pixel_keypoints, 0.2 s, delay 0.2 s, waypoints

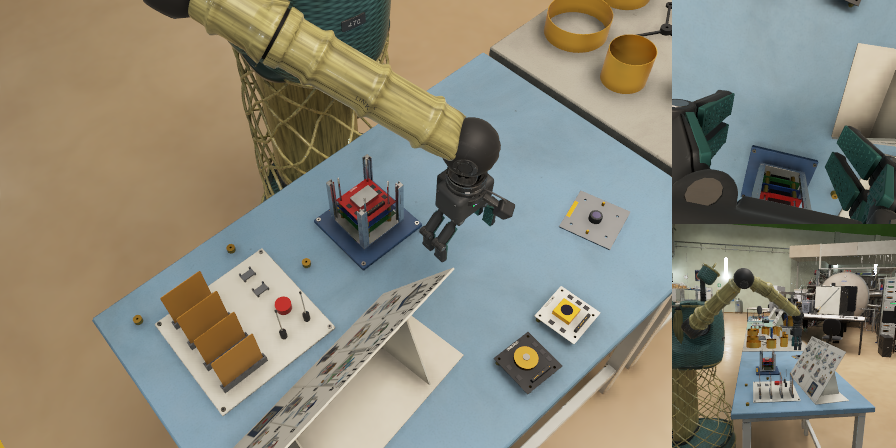R 216 15 1204, 7 56 83, -79 54 -29, 102. Base. Camera 2056, -8 -57 -82

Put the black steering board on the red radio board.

R653487483670516485621577483 B500500500
